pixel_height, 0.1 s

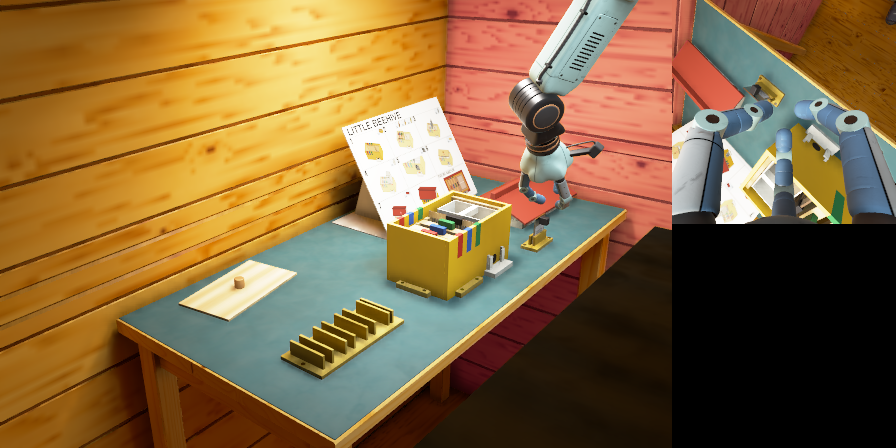R 418 497 1301, 32 84 43, -57 54 -62, 27, tips 0 -21 146, 18 10 147, -19 11 147. Base. Camera 663, -1 39 92, 100 3 0

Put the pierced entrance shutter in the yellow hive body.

R551196164500501501501t500500500i500500500m499500500
